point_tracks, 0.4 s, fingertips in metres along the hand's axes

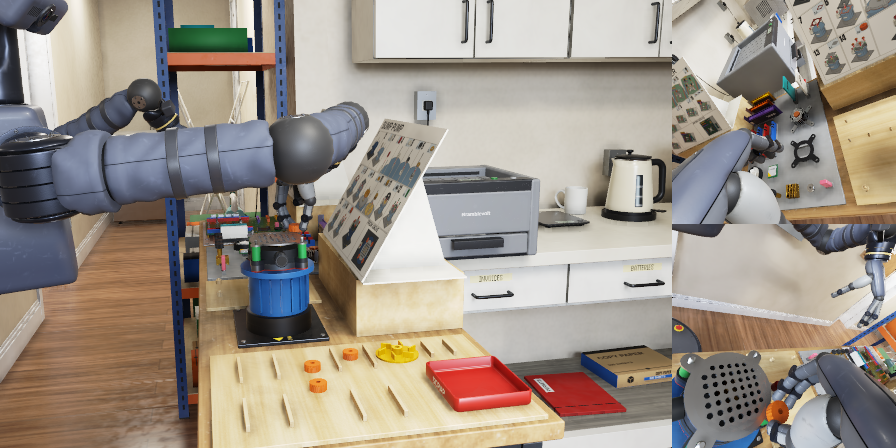R -76 -2 1263, -2 97 23, -82 -14 55, 18, tips 15 30 124, 24 63 125, 6 63 125, -10 43 56, -22 42 51. L -318 -99 1526, 1 98 20, -85 12 -52, 96, tips 15 12 123, 21 -106 124, 4 -106 125, -13 -107 122, -28 -104 102. Base. Camera 446, -1 -98 -20
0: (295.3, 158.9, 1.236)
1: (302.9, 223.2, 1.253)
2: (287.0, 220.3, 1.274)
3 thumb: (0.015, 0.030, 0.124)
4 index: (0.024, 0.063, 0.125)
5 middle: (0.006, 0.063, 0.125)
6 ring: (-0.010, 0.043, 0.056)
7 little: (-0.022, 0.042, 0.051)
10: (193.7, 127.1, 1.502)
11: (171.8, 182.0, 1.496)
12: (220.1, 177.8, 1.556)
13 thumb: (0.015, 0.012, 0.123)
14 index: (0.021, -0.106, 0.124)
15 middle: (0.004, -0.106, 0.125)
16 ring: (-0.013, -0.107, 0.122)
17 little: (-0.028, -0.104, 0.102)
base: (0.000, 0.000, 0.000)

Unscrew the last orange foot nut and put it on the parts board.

0: (295.2, 158.1, 1.241)
1: (300.0, 221.1, 1.267)
2: (287.8, 221.3, 1.261)
3 thumb: (0.014, 0.042, 0.121)
4 index: (0.023, 0.058, 0.123)
5 middle: (0.006, 0.059, 0.123)
6 ring: (-0.011, 0.042, 0.056)
7 little: (-0.021, 0.042, 0.051)
10: (193.5, 127.2, 1.503)
11: (171.7, 182.0, 1.497)
12: (220.0, 177.9, 1.557)
